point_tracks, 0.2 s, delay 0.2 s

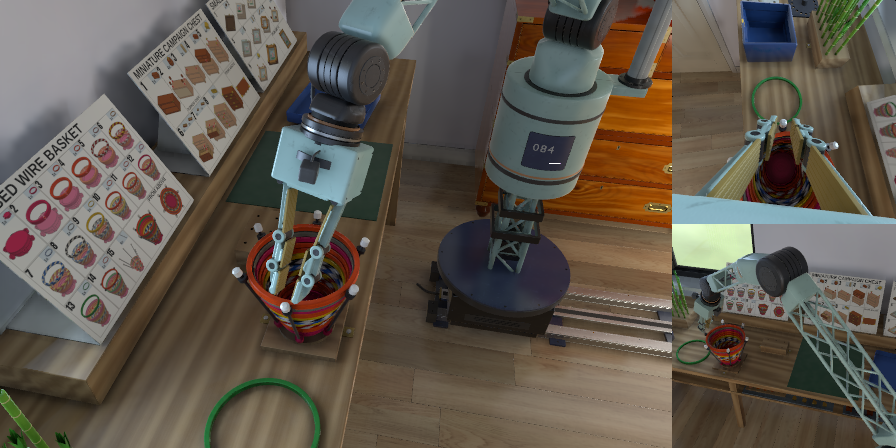R -72 92 827, -26 91 33, -90 -36 27, 27. Base. Camera 859, 0 -75 -66
0: (308.3, 212.1, 0.787)
1: (302.7, 286.9, 0.821)
2: (277.0, 275.5, 0.833)
base: (0.000, 0.000, 0.000)

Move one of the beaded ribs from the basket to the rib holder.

0: (303.6, 231.8, 0.797)
1: (298.2, 304.8, 0.831)
2: (272.9, 293.3, 0.843)
